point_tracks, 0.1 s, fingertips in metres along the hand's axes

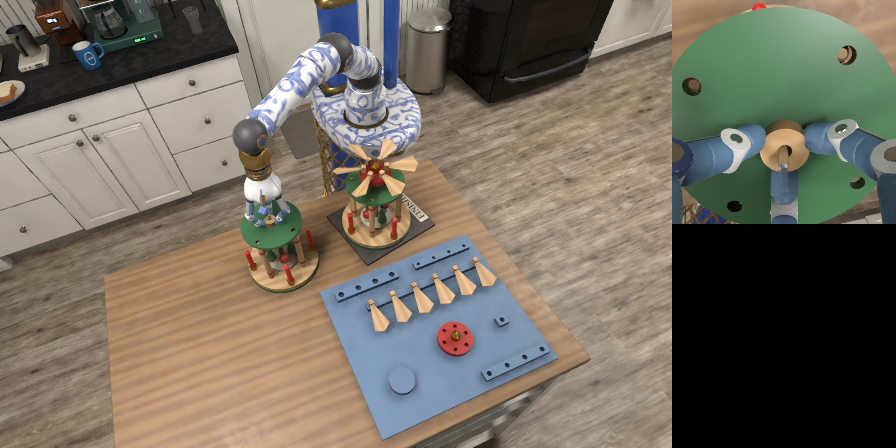R -169 -16 1083, 5 67 74, -93 -24 28, 23, tips 0 -21 146, 19 11 146, -14 8 146. Base. Camera 1033, -8 -61 -79
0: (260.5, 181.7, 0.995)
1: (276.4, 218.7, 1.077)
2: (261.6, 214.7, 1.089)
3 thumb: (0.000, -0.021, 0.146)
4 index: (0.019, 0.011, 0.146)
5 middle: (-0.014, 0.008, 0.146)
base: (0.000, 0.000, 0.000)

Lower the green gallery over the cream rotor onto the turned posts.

0: (261.1, 183.2, 0.999)
1: (274.2, 219.3, 1.083)
2: (264.6, 216.7, 1.091)
3 thumb: (0.000, -0.012, 0.142)
4 index: (0.005, 0.004, 0.139)
5 middle: (0.000, 0.004, 0.139)
